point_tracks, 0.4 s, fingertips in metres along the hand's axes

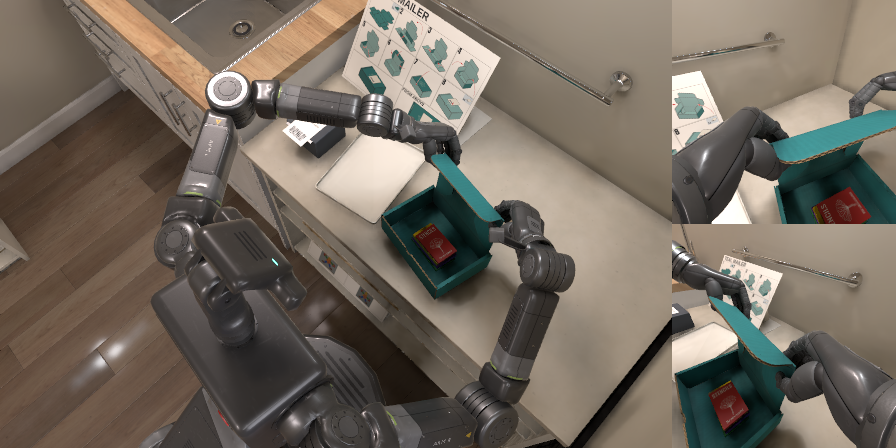R 337 -3 1105, -31 9 95, 41 -88 22, 6, tips 16 41 120, 21 62 124, 4 61 122, -12 68 122, -27 70 109. L 259 -129 1172, 43 75 50, -85 53 -6, 0, tips 13 -33 123, 21 -50 122, 4 -47 125, -12 -46 122, -28 -49 109. Base. Camera 1979, -9 -45 -89
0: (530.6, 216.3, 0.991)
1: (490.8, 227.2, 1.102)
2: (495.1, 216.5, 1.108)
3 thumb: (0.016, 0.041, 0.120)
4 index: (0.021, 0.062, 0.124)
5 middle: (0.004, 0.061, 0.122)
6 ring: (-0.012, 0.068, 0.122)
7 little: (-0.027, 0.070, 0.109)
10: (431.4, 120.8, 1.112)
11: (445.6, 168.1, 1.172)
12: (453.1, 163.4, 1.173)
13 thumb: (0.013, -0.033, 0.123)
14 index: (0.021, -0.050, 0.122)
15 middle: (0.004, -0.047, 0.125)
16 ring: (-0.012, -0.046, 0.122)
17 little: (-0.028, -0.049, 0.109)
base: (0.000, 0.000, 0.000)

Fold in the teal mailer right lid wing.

0: (528.5, 217.8, 0.993)
1: (489.9, 223.0, 1.106)
2: (494.3, 215.3, 1.109)
3 thumb: (0.017, 0.062, 0.110)
4 index: (0.020, 0.040, 0.116)
5 middle: (0.005, 0.053, 0.121)
6 ring: (-0.012, 0.058, 0.122)
7 little: (-0.027, 0.060, 0.109)
10: (431.5, 122.9, 1.119)
11: (445.4, 169.8, 1.179)
12: (452.7, 165.2, 1.181)
13 thumb: (0.010, -0.061, 0.110)
14 index: (0.020, -0.037, 0.115)
15 middle: (0.006, -0.026, 0.110)
16 ring: (-0.011, -0.041, 0.119)
17 little: (-0.027, -0.050, 0.110)
